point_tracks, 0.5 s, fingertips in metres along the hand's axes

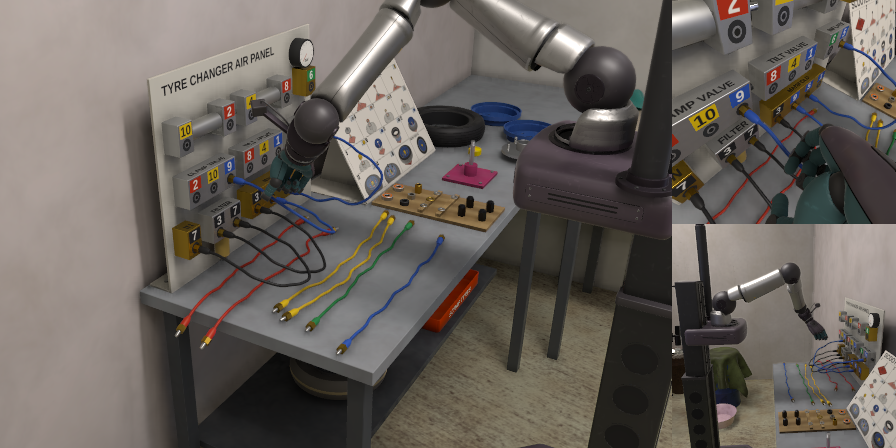R -134 -51 1469, -49 81 33, 12 -32 94, 12, tips 18 28 106, 17 66 108, 6 44 74, -10 40 66, -21 39 60. Base. Camera 1616, 1 -89 -45
0: (295.0, 144.1, 1.429)
1: (263.8, 198.7, 1.454)
2: (267.1, 194.1, 1.484)
3 thumb: (0.018, 0.028, 0.106)
4 index: (0.017, 0.066, 0.108)
5 middle: (0.006, 0.044, 0.074)
6 ring: (-0.010, 0.040, 0.066)
7 little: (-0.021, 0.039, 0.060)
base: (0.000, 0.000, 0.000)

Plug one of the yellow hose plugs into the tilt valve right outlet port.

0: (303.9, 179.7, 1.378)
1: (277.4, 240.7, 1.387)
2: (273.6, 234.4, 1.416)
